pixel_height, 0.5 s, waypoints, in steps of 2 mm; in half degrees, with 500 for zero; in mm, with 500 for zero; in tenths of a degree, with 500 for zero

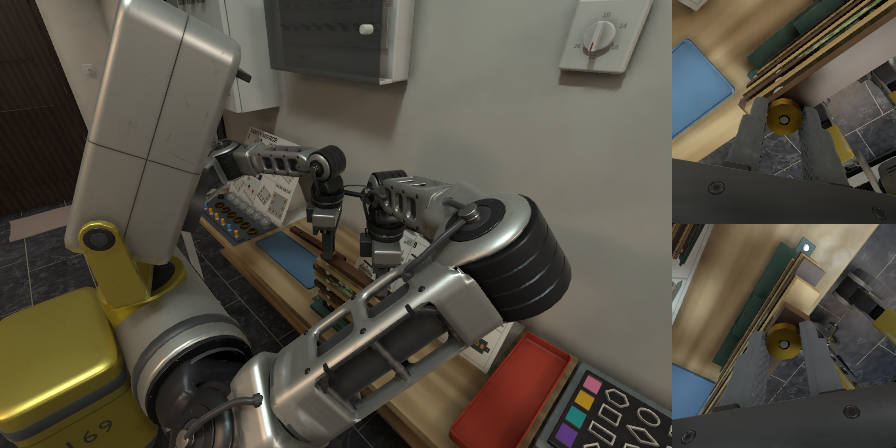R 84 447 498, 0 100 1, -5 1 -100, 26. L -22 447 619, 0 100 -1, -15 -1 -99, 26. Base. Camera 1425, -1 52 85, 100 1 0

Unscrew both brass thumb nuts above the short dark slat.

R380283489500438500474 L329248489500433500490 B500500500
